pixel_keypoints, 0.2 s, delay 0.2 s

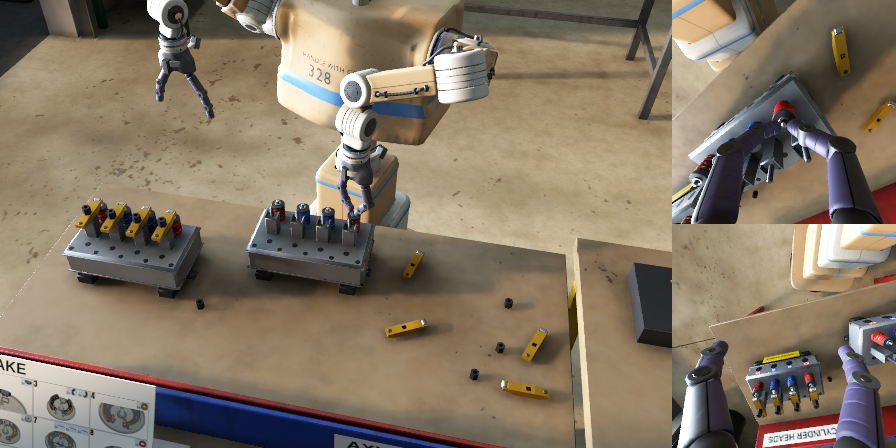R -358 -283 1536, -1 73 68, 88 32 -34, 126, tips 0 -74 146, 0 74 147. L 41 -35 1475, -1 73 68, 68 51 -54, 6, tips 0 12 145, 0 -11 145. Base. Camera 1142, 1 -73 -68

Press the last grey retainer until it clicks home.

R341252500325309500374333500t500500500i500500500 L518417503522485502512474504t500503502i500496502 B500500500
